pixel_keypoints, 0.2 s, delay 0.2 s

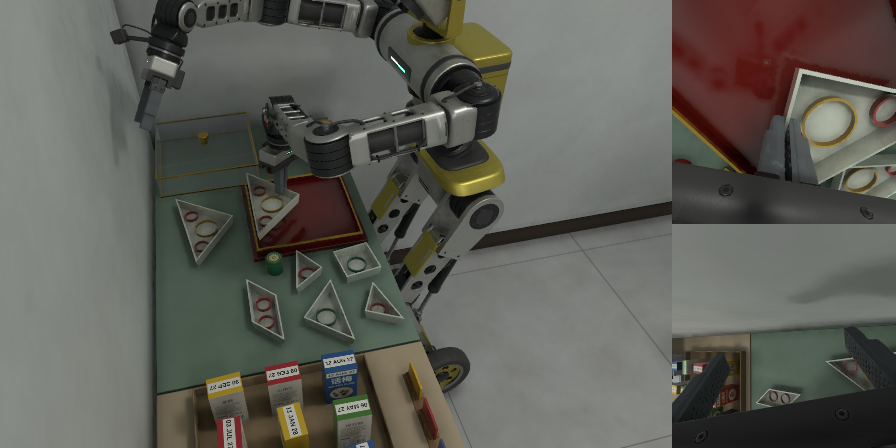R -369 -199 1087, -34 93 13, -39 -27 88, 110. L -137 -92 1405, -6 80 59, -52 48 -70, 2. Base. Camera 1720, 0 -73 -68

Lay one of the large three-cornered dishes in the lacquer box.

R327254500 L446392513443456514447453510 B500500500
